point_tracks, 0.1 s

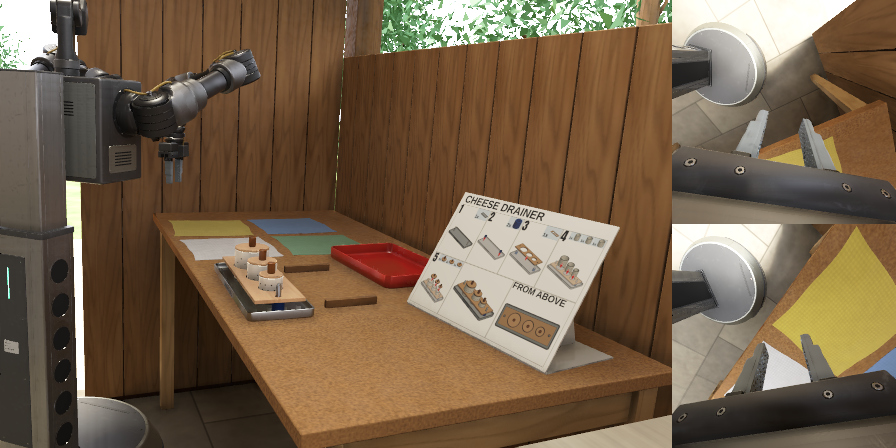R -531 -147 2008, -5 98 19, 30 -17 94, 42. L -752 -172 2072, -6 98 20, 29 -17 94, 40. Base. Camera 458, 6 -98 -19
0: (173.0, 141.3, 1.985)
1: (167.7, 179.1, 1.979)
2: (177.9, 177.2, 2.037)
10: (112.4, 136.5, 2.049)
11: (118.2, 171.4, 2.101)
12: (107.0, 173.0, 2.044)
base: (0.000, 0.000, 0.000)

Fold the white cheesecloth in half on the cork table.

0: (173.0, 141.2, 1.984)
1: (167.7, 179.0, 1.978)
2: (178.0, 177.1, 2.036)
10: (112.3, 136.4, 2.048)
11: (118.2, 171.3, 2.100)
12: (106.9, 173.0, 2.044)
base: (0.002, 0.000, -0.132)
